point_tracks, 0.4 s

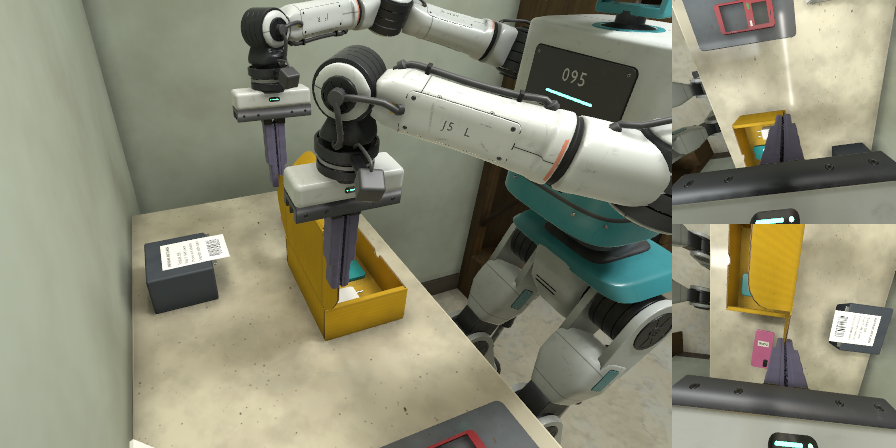R -110 -86 804, 1 88 47, -93 18 -31, 2. L 2 69 569, -5 79 61, -92 19 -33, 2. Base. Camera 540, 1 -84 -54
0: (271.6, 114.0, 0.747)
1: (282.4, 176.7, 0.807)
2: (271.2, 178.4, 0.800)
10: (341.5, 200.5, 0.497)
11: (328.8, 276.3, 0.566)
12: (343.8, 272.5, 0.573)
base: (0.000, 0.000, 0.000)

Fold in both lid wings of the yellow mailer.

0: (282.7, 113.5, 0.750)
1: (290.7, 177.0, 0.807)
2: (280.1, 177.1, 0.805)
10: (355.5, 196.6, 0.505)
11: (340.7, 273.3, 0.571)
12: (351.8, 267.5, 0.582)
